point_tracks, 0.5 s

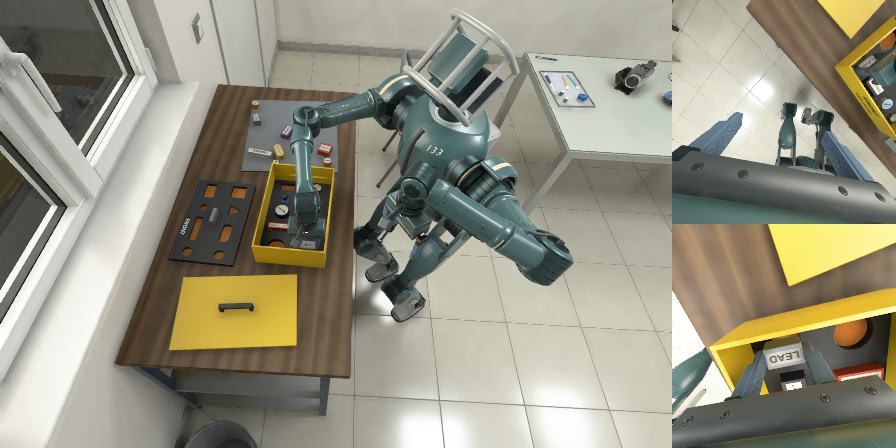R -91 66 1218, -3 58 81, -100 -9 2, 50. L 161 31 945, -4 57 82, -49 -72 48, 110. Base. Camera 1107, 4 -57 -82
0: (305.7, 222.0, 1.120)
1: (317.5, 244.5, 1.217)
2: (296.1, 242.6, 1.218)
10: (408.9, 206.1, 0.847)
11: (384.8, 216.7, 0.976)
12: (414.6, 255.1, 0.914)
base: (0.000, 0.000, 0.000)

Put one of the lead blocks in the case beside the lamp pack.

0: (305.4, 223.2, 1.126)
1: (315.9, 245.4, 1.223)
2: (296.9, 243.8, 1.224)
10: (409.1, 206.0, 0.847)
11: (384.9, 216.7, 0.976)
12: (414.7, 255.1, 0.914)
